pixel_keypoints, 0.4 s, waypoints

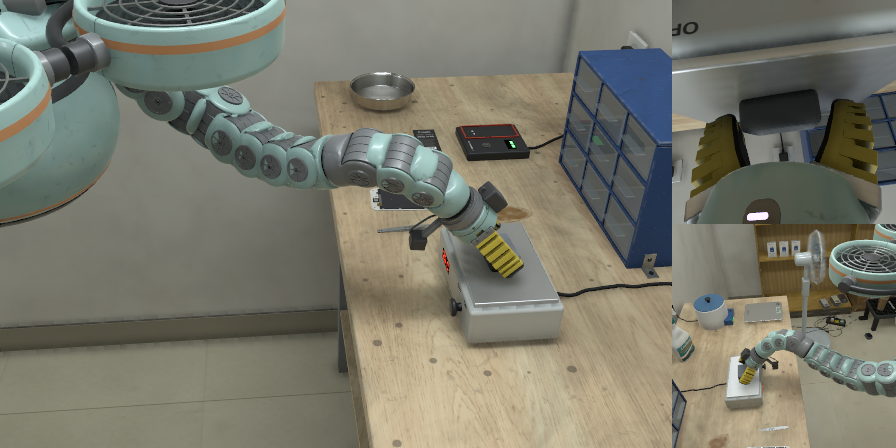R 252 36 1233, 66 54 52, -17 -57 81, 73. Camera 1723, 0 -83 -56

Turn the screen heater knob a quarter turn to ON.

R606458489662550491642500489
